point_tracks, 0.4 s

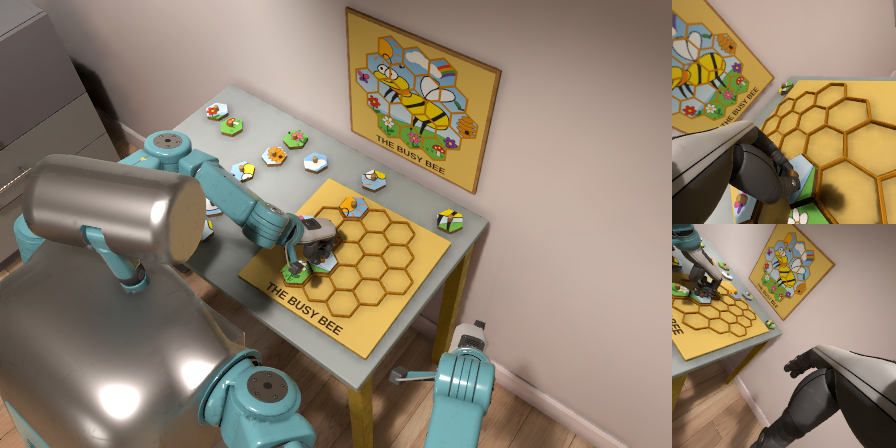R 197 231 953, 5 59 80, 40 -75 53, 96, tips 15 -12 123, 21 106 124, 4 106 125. L -30 69 1276, 5 59 80, -76 54 -36, 1, tips 16 -34 124, 17 -57 126, 7 -44 66. Base. Camera 1104, -5 -60 -80
0: (467.1, 333.9, 0.857)
1: (447.0, 400.0, 0.923)
2: (467.8, 336.2, 0.984)
3: (0.015, -0.012, 0.123)
4: (0.021, 0.106, 0.124)
5: (0.004, 0.106, 0.125)
10: (316.8, 221.8, 1.179)
11: (317.0, 257.9, 1.272)
12: (324.7, 252.2, 1.280)
13: (0.016, -0.034, 0.124)
14: (0.017, -0.057, 0.126)
15: (0.007, -0.044, 0.066)
base: (0.000, 0.000, 0.000)

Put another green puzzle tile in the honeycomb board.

0: (467.1, 333.9, 0.857)
1: (447.0, 399.9, 0.923)
2: (467.8, 336.2, 0.984)
10: (316.8, 222.1, 1.180)
11: (316.3, 258.7, 1.272)
12: (325.5, 252.0, 1.281)
13: (0.016, -0.031, 0.124)
14: (0.016, -0.060, 0.126)
